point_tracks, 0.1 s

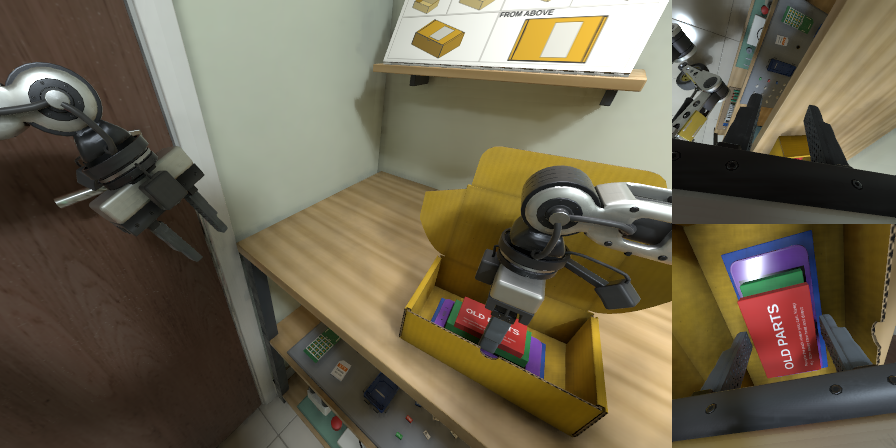R 236 148 402, 0 83 56, -57 46 -68, 70. L -192 21 394, 38 67 63, 46 -73 50, 44. Base. Head 0 34. Camera 1197, 0 -83 -56
0: (523.5, 261.5, 0.335)
1: (497.5, 301.9, 0.433)
2: (486.8, 344.6, 0.371)
10: (134.3, 172.8, 0.318)
11: (219.0, 221.6, 0.410)
12: (188.1, 254.9, 0.377)
base: (0.000, 0.000, 0.000)
head: (-0.001, 0.594)

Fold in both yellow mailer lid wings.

0: (529.0, 250.4, 0.325)
1: (500.9, 294.3, 0.423)
2: (490.9, 337.1, 0.361)
10: (134.2, 172.9, 0.318)
11: (219.1, 221.6, 0.410)
12: (188.0, 255.0, 0.377)
